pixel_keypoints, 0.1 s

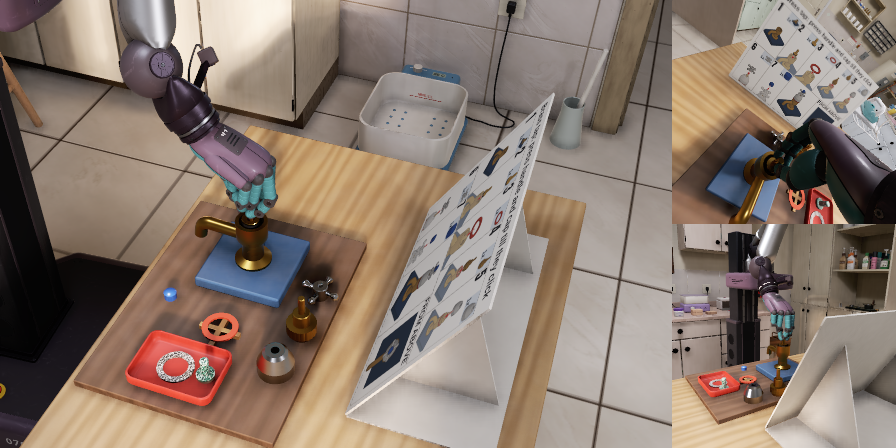R -120 -26 1217, -2 73 68, 95 23 -21, 2, tips 14 38 124, 24 57 126, 6 53 124, -10 43 56, -21 42 51. Camera 946, 2 -73 -68

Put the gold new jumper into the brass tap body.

R410376507407477506419481507t503507498i498491497m500500499r500500500l501499501
